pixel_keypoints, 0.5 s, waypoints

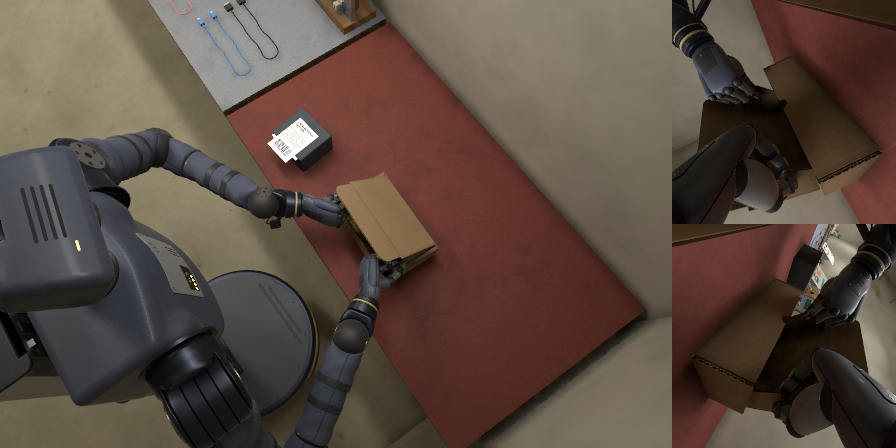R 148 83 1025, 86 -35 36, -46 -84 28, 0, tips 15 36 123, 17 47 123, 6 45 63, -10 43 56, -22 41 51. L 45 -62 1082, 75 -50 43, -63 -73 27, 0, tips 17 -35 123, 18 -47 124, 6 -45 63, -10 -43 56, -22 -41 51. Base. Camera 1115, -4 -31 -95

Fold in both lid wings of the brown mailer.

R519593526564565521560553520t500499500i500501500m500500500r500500500l500500500 L477500525513460517518469517t500501500i500499500m500500500r500500500l500500500
